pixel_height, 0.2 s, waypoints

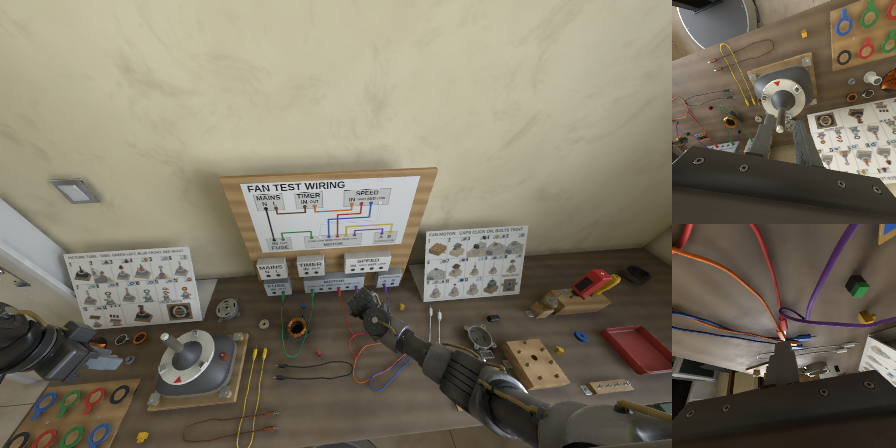R 198 802 321, 56 82 -12, 21 0 98, 0. L -468 513 158, 9 98 18, -91 1 41, 28. Base. Camera 864, 0 67 75, 100 0 0

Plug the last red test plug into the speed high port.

R395336043500505500500 L106358352 B500500500
